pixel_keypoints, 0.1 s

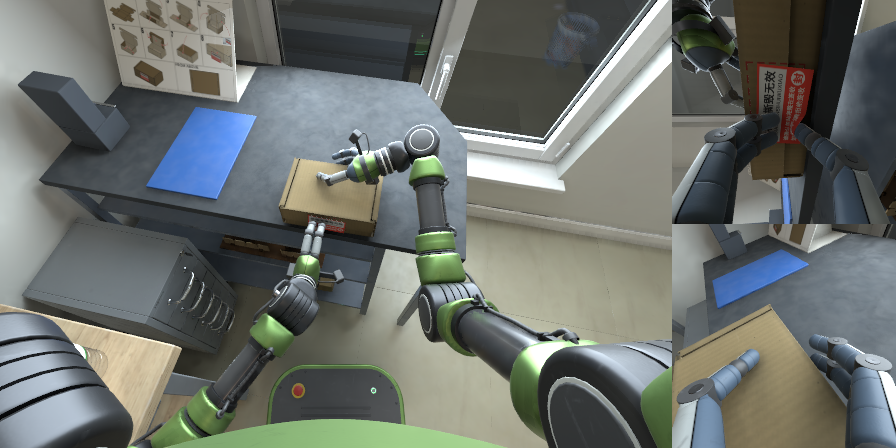R -14 -142 811, -71 -9 70, 58 -63 51, 55, tips 0 -36 145, 12 35 146, -12 36 147. L -46 16 781, 17 -81 55, -7 55 83, 15, tips 0 19 147, 12 -13 146, -12 -13 146. Base. Head 0 60. Camera 1542, 0 -50 -87

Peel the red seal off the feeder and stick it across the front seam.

R529414500485426503500406498t500500500i500500500m500494498 L468574502479513498479505505t500496499i500500500m500499500 B500501500 E499500
